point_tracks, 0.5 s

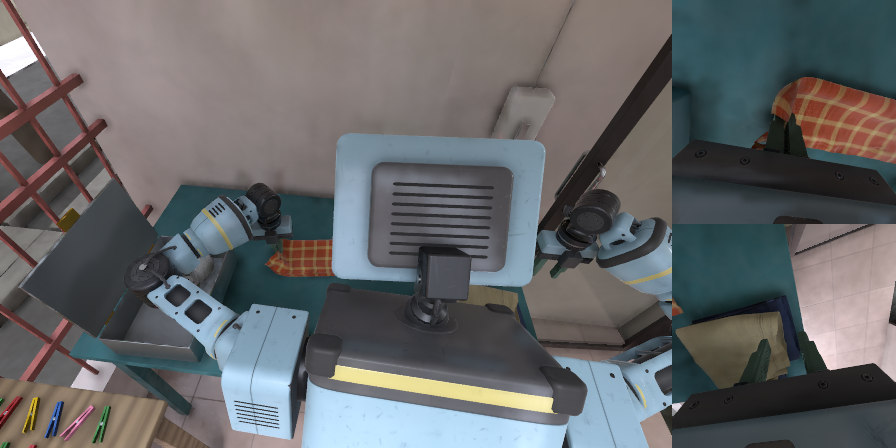R 509 116 809, -2 67 74, 99 11 -8, 40. L -177 76 1016, 6 66 75, 100 -9 0, 4. Base. Camera 1569, 2 -68 -74
0: (569.8, 239.1, 0.720)
1: (530.6, 268.9, 0.811)
2: (555.9, 271.9, 0.807)
10: (269.4, 221.5, 0.927)
11: (281.2, 247.3, 1.016)
12: (273.6, 248.0, 1.016)
base: (0.000, 0.000, 0.000)

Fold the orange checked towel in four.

10: (285.5, 209.2, 0.893)
11: (293.2, 237.4, 0.982)
12: (286.4, 237.7, 0.981)
